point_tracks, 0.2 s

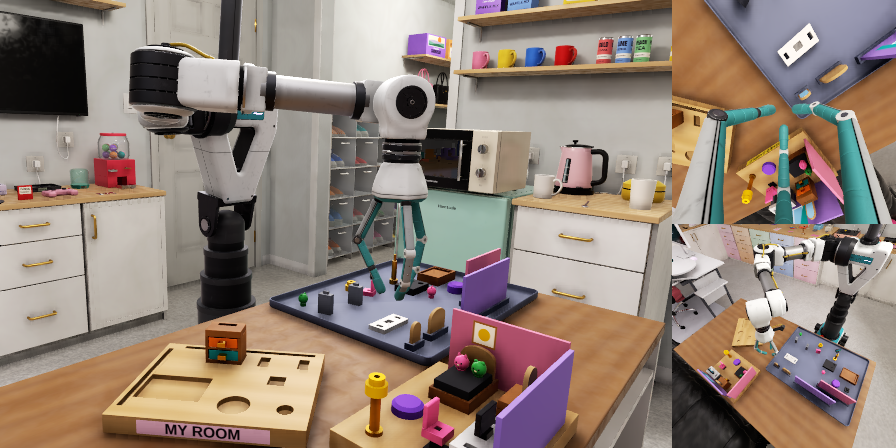R 95 103 819, -2 98 19, 95 9 -31, 30, tips 0 -21 199, 19 10 200, -19 11 200. Base. Camera 374, 3 -98 -20
0: (397.5, 213.9, 0.795)
1: (378.8, 285.4, 0.827)
2: (409.4, 289.3, 0.811)
3: (0.000, -0.021, 0.199)
4: (0.019, 0.010, 0.200)
5: (-0.019, 0.011, 0.200)
base: (0.000, 0.000, 0.000)

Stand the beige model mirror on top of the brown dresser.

0: (416.4, 213.3, 0.809)
1: (398.0, 282.6, 0.846)
2: (426.3, 288.5, 0.820)
3: (0.000, -0.022, 0.199)
5: (-0.019, 0.010, 0.200)
